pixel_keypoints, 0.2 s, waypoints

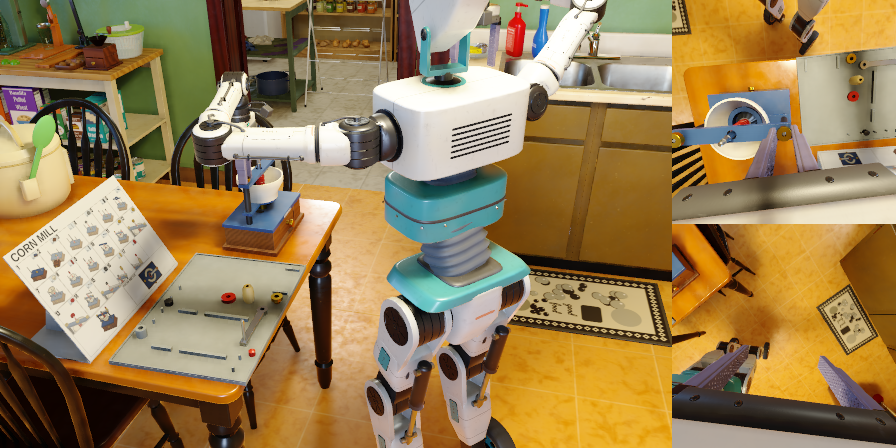R 397 -459 1853, 3 87 49, 86 -27 43, 128. L -248 -129 1747, 3 87 49, -20 48 -85, 26. Base. Camera 1732, -3 -87 -49

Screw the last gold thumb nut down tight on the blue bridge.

R638200500 L403367499405431507411426492 B500500500
